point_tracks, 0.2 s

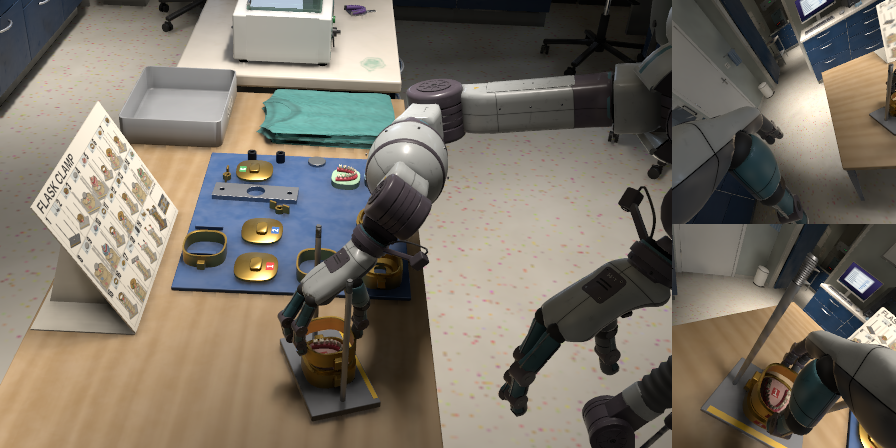R -13 187 1422, -4 84 55, -95 14 -29, 80, tips 21 8 153, 34 108 155, 9 108 155. L 273 185 1021, -5 84 54, 91 -18 36, 119, tips 22 14 152, 30 -130 154, 6 -130 154. Base. Camera 1019, 4 -84 -54
0: (330.1, 276.8, 1.356)
1: (355.3, 328.7, 1.436)
2: (298.9, 339.5, 1.407)
3: (0.021, 0.008, 0.153)
4: (0.034, 0.108, 0.155)
5: (0.009, 0.108, 0.155)
10: (582.2, 297.8, 0.955)
11: (607.5, 362.4, 1.046)
12: (513.4, 391.2, 0.995)
13: (0.022, 0.014, 0.152)
14: (0.030, -0.130, 0.154)
15: (0.006, -0.130, 0.154)
base: (0.000, 0.000, 0.000)

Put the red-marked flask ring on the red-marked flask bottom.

0: (330.7, 279.4, 1.359)
1: (351.5, 331.9, 1.437)
2: (303.8, 341.1, 1.412)
3: (0.022, 0.036, 0.151)
4: (0.033, 0.094, 0.155)
5: (0.008, 0.094, 0.153)
10: (582.5, 297.5, 0.955)
11: (607.8, 362.2, 1.046)
12: (513.7, 390.9, 0.995)
